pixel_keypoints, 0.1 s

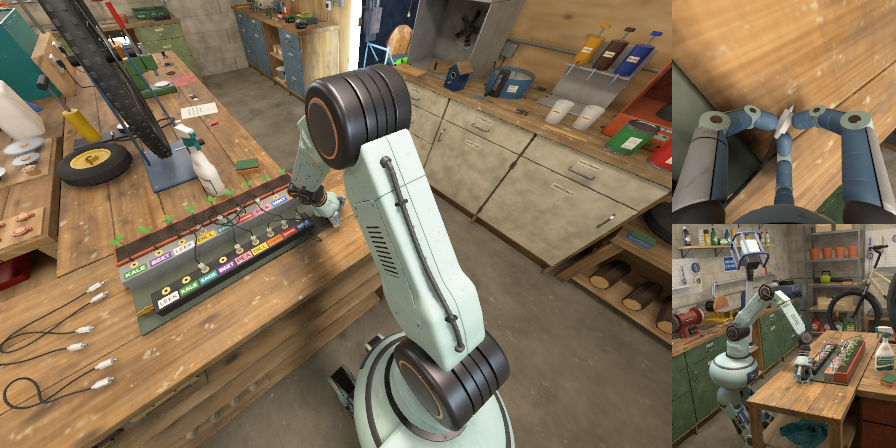R 1 -36 830, 36 28 89, 91 13 -40, 18, tips 0 -16 133, 16 9 133, -14 9 133. Base. Camera 1511, 0 -63 -78

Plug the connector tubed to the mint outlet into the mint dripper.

R486467504496484501503486506t500504500i501500500m502498500 B500500500
